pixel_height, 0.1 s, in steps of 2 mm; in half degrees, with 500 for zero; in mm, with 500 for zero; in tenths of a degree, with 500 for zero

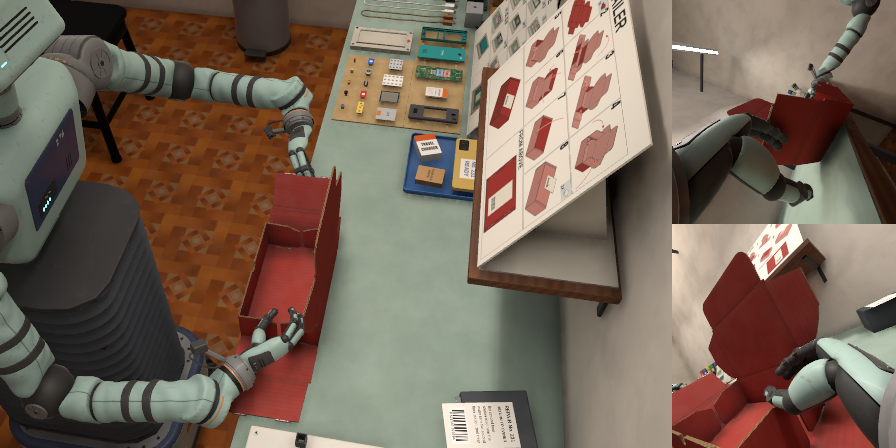R -103 1065 687, 17 14 98, 96 -25 -13, 21, tips 17 27 103, 17 58 104, 5 62 105. L -60 1063 1015, 37 70 -61, 12 62 78, 57, tips 13 -4 104, 18 -75 105, 4 -74 106. Base. Camera 1935, 0 76 64, 100 1 0

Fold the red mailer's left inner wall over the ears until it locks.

R281314433499501493496t497500500i500496500m499497500 L307182445503499498501t500499500i500500500m500500500 B500500500
